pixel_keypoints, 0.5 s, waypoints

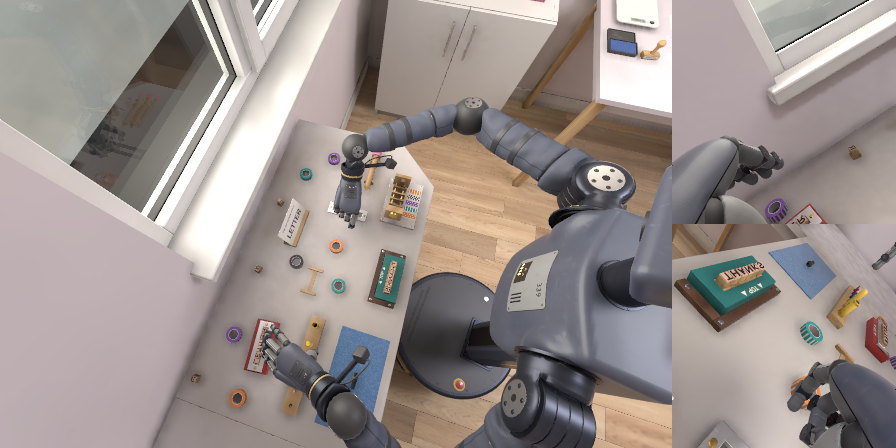R 49 -32 972, -3 37 93, -11 92 -37, 39, tips 15 10 115, 16 84 115, 6 44 74, -10 40 66, -21 39 60. L -100 279 738, -20 0 98, 84 52 17, 96, tips 15 12 123, 21 -106 124, 4 -106 125, -13 -107 122, -28 -104 102. Base. Camera 1720, -2 -37 -93

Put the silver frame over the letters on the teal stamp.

R511450545512467537509486543t500500500i500500500m500500500r500500500l500500500 L461707500 B500500500
